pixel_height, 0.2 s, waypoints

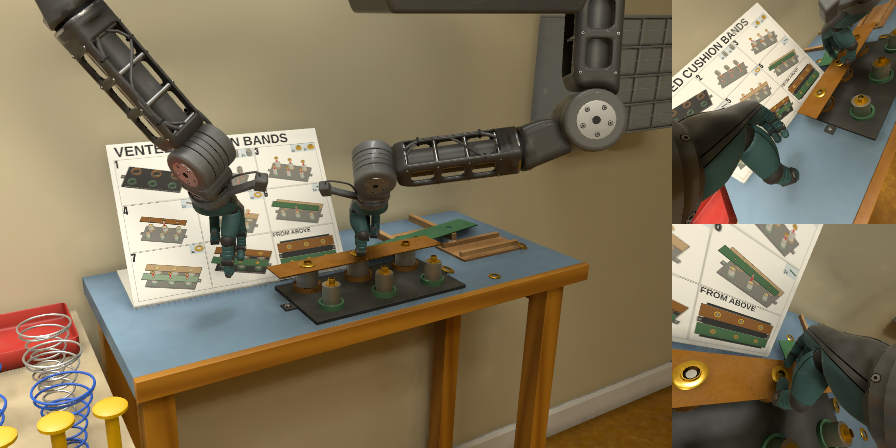R 47 440 1178, -1 100 4, 0 -4 100, 10, tips 17 29 106, 18 64 108, 6 44 74, -10 40 66. L -169 391 1001, 1 100 0, 0 0 -100, 51, tips 15 -14 125, 24 -80 125, 7 -80 125, -10 -40 66. Base. Camera 500, 0 31 95, 100 0 0

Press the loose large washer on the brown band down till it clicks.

R359252058500500500497t501502499i500498499m500500500r500500500 L231260110500500500499t500501500i500500500m500500500r500500499 B500500500
